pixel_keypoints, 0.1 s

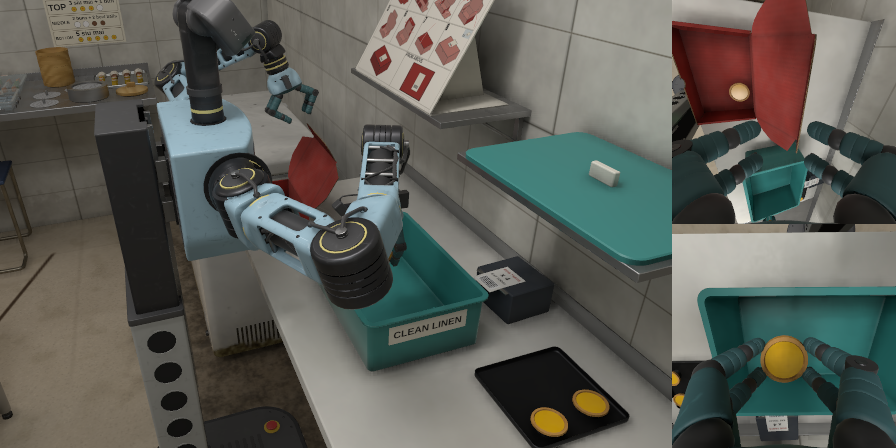R 82 56 1067, 1 87 49, -34 -46 82, 39, tips 19 -27 131, 19 28 131, -19 28 131, -19 -27 131. L -97 -275 1471, 35 83 44, 88 -45 16, 41, tips 19 28 113, 19 -29 113, -19 -29 113, -19 28 113. Base. Camera 1602, -1 -87 -48

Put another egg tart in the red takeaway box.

R543457501546550507537533495t500503500i500496499m500495499r500504499 L444278501472335501452349501t500500500i500500499m500500500r500500500 B480534500
